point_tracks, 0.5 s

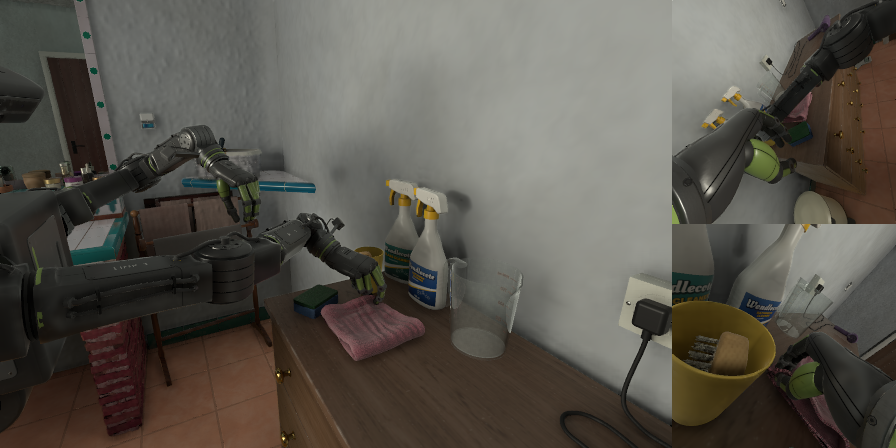R 85 169 806, 35 92 17, 77 -18 -62, 1, tips 17 42 122, 22 58 126, 6 58 124, -10 43 56, -22 41 51. L -220 -18 822, 18 96 20, -85 5 52, 24, tips 15 -27 124, 24 -66 125, 6 -66 125, -10 -40 66, -22 -39 60. Camera 427, -2 -96 -29
0: (354.1, 249.1, 0.785)
1: (368.4, 296.6, 0.813)
2: (375.9, 296.1, 0.800)
3: (0.017, 0.042, 0.122)
4: (0.022, 0.058, 0.126)
5: (0.006, 0.058, 0.124)
6: (-0.010, 0.043, 0.056)
7: (-0.022, 0.041, 0.051)
10: (229.1, 164.5, 0.798)
11: (234.7, 216.1, 0.833)
12: (248.1, 214.9, 0.810)
13: (0.015, -0.027, 0.124)
14: (0.024, -0.066, 0.125)
15: (0.006, -0.066, 0.125)
16: (-0.010, -0.040, 0.066)
17: (-0.022, -0.039, 0.060)

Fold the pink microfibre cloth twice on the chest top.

0: (358.9, 246.3, 0.784)
1: (373.2, 293.9, 0.811)
2: (380.5, 293.4, 0.799)
3: (0.017, 0.053, 0.118)
4: (0.022, 0.050, 0.122)
5: (0.006, 0.051, 0.122)
7: (-0.021, 0.041, 0.051)
10: (229.0, 164.5, 0.798)
11: (234.6, 216.0, 0.833)
12: (248.0, 214.9, 0.810)
16: (-0.010, -0.040, 0.065)
17: (-0.021, -0.039, 0.060)
